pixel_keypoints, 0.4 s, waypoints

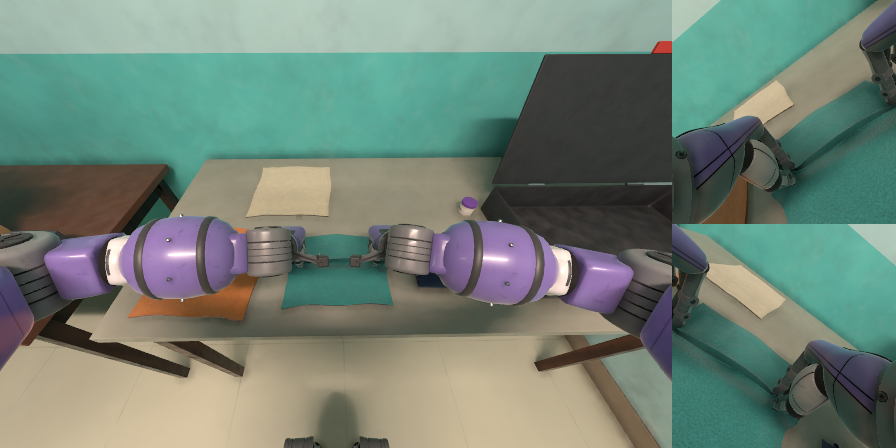R 96 86 564, 0 65 76, -2 -76 65, 0, tips 16 34 125, 23 50 126, 5 49 125, -13 47 122. L -90 88 561, 0 65 76, 2 76 -65, 2, tips 16 -35 126, 23 -52 126, 5 -52 126, -13 -47 122. Base. Head 0 49. Camera 518, 0 -66 -75

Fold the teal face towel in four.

R545499484537549491537543482t503533486i496481491m500490495r500500500 L455502483463551490463544482t503466485i496520491m500509494r500500500 B500500500
